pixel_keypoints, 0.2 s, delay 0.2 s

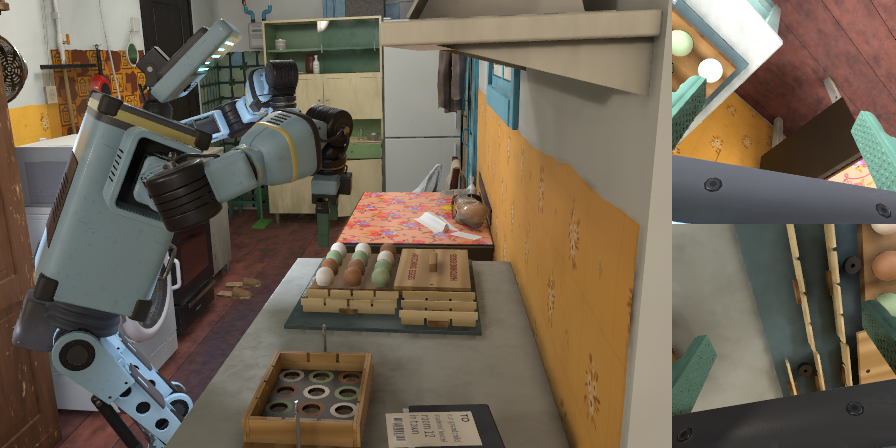R -15 5 1258, 0 90 44, 14 -44 89, 110. L -134 -188 1697, 4 97 25, -42 -22 88, 110. Base. Camera 540, -3 -97 -25

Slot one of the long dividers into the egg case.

R499431524492535521502495521 L447326500 B500500500
